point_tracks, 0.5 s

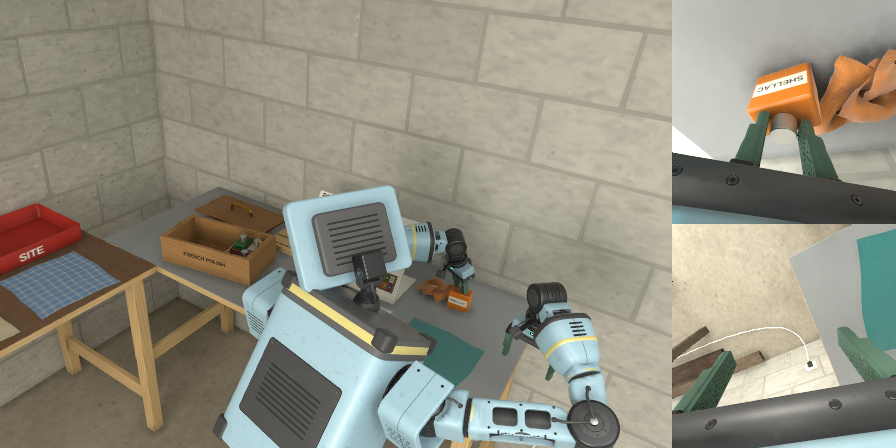R 493 357 1380, -5 88 48, -71 -37 60, 110. L 434 217 1850, 25 76 60, -46 -45 76, 32. Base. Camera 1137, 6 -88 -48
0: (537.1, 324.8, 1.322)
1: (550.2, 375.0, 1.340)
2: (503.7, 348.5, 1.419)
10: (456.5, 260.9, 1.778)
11: (455.6, 281.8, 1.870)
12: (465.2, 290.0, 1.830)
base: (0.000, 0.000, 0.000)

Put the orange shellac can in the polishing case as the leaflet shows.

10: (456.9, 260.6, 1.776)
11: (455.9, 281.4, 1.868)
12: (465.6, 289.6, 1.829)
